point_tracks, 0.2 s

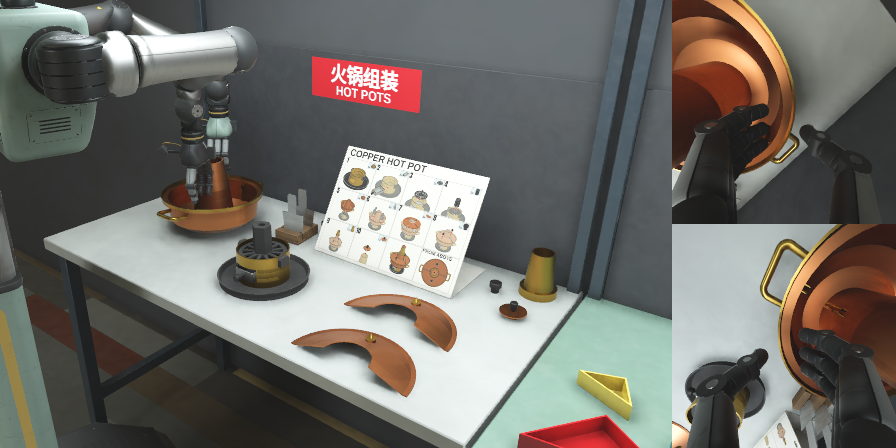R -377 -84 1665, -1 91 41, 7 -41 91, 36, tips 0 -28 145, 23 26 146, 0 26 146, -23 26 146. L -354 -194 1914, 0 91 40, 7 -40 91, 36, tips 0 28 145, 23 -26 147, 0 -26 146, -23 -26 146. Base. Camera 748, 1 -92 -40
0: (192.8, 149.9, 1.616)
1: (193.6, 196.0, 1.640)
2: (199.3, 188.5, 1.691)
3: (0.000, -0.028, 0.145)
4: (0.023, 0.026, 0.146)
5: (0.000, 0.026, 0.146)
6: (-0.023, 0.026, 0.146)
10: (218.8, 123.5, 1.866)
11: (223.9, 158.4, 1.939)
12: (219.6, 163.9, 1.889)
13: (0.000, 0.028, 0.145)
14: (0.023, -0.026, 0.147)
15: (0.000, -0.026, 0.146)
16: (-0.023, -0.026, 0.146)
base: (0.000, 0.000, 0.000)

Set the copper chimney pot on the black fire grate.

0: (195.0, 157.8, 1.628)
1: (195.9, 203.5, 1.652)
2: (201.5, 195.9, 1.703)
4: (0.023, 0.025, 0.146)
10: (219.5, 130.6, 1.879)
11: (224.6, 164.9, 1.953)
12: (220.3, 170.6, 1.902)
14: (0.023, -0.026, 0.146)
